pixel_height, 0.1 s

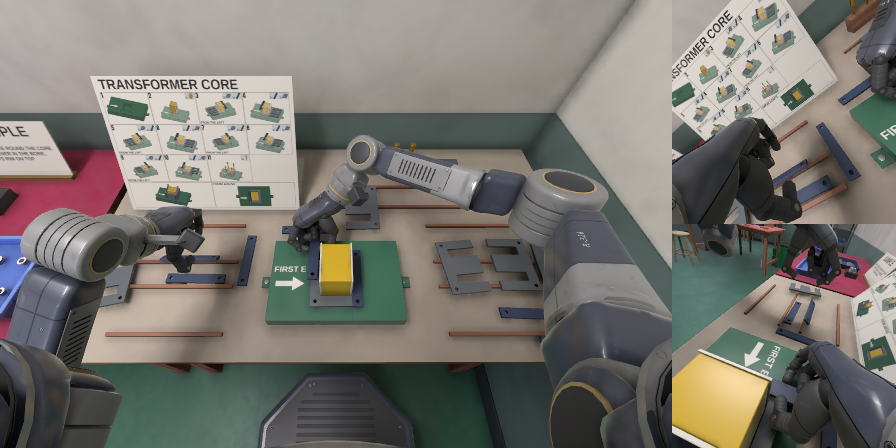R -49 549 307, 1 90 -44, -100 1 -2, 8, tips 18 29 108, 18 61 108, 6 45 63, -10 43 56, -22 42 51. L -269 479 275, 1 100 0, 1 0 -100, 28, tips 16 -17 106, 16 -77 107, 7 -44 74, -10 -40 66, -22 -39 60. Base. Head 0 55. Camera 592, 0 82 57, 100 0 0

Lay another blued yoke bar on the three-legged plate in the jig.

R314252038499500499492t500503497i501491495m500500500r500500500l500500500 L196247112500500500501t500500500i500500500m500500500r500500500l500500500 B500500500
